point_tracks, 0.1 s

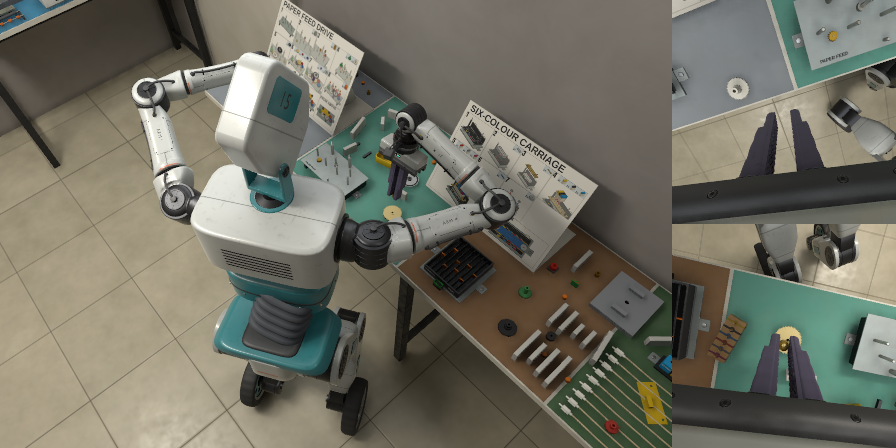R 166 -88 1532, -8 68 73, -70 -56 44, 12. L -192 -283 1682, 6 57 82, 50 69 -51, 19. Base. Camera 2150, -6 -57 -82
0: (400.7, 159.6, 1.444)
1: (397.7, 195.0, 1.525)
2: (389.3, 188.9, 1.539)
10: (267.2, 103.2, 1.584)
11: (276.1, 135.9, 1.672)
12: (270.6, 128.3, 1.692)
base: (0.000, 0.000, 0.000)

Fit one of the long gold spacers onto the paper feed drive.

0: (386.7, 148.7, 1.469)
1: (382.9, 182.7, 1.553)
2: (377.6, 179.1, 1.562)
10: (267.1, 103.1, 1.584)
11: (276.1, 135.8, 1.672)
12: (270.6, 128.2, 1.692)
